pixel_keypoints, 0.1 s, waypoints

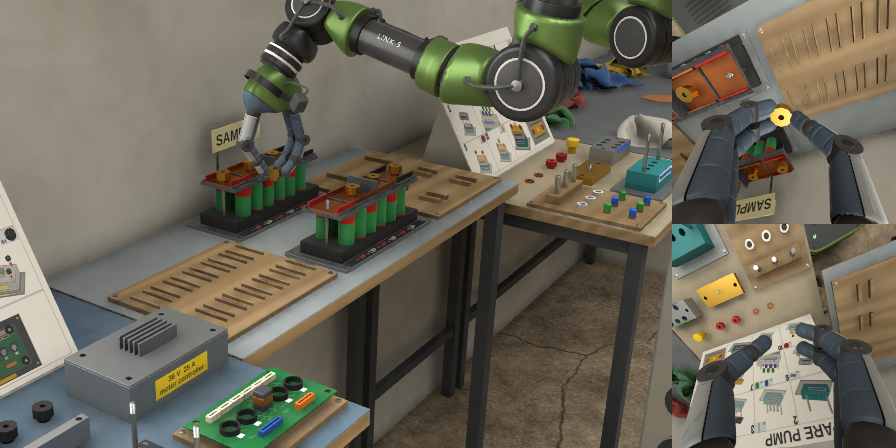R 395 -317 1936, -2 93 36, -76 22 -62, 26, tips 0 -22 145, 12 21 146, -12 21 147. L -96 -89 1460, -2 93 37, -87 17 -47, 14, tips 0 15 145, 12 -17 147, -12 -15 146. Base. Camera 1463, 2 -93 -37

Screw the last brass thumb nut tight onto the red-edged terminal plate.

R700173500700262499688266501t500501500i500500500m500499500 L478288507471405508482401505t500492497i500509497m500505498 B500500500
